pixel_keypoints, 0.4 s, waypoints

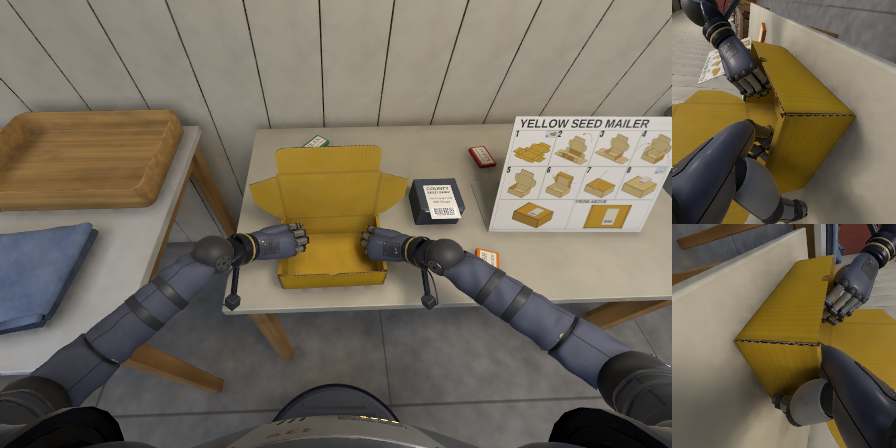R 112 54 770, 3 -13 99, -100 -1 3, 4, tips 17 42 123, 21 60 123, 4 61 124, -13 62 120, -27 62 109. L -128 50 747, -3 -8 100, -100 6 -2, 69, tips 15 -3 124, 21 -91 126, 4 -84 126, -12 -84 123, -29 -90 109. Base. Head 0 55. Camera 686, 0 -58 -82

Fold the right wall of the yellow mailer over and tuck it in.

R548550513544533511538533511t504536477i500487494m501491496r500497499l500499500 L416480385404512394454500401t500516499i500486498m500477499r500478499l501486493 B500500500
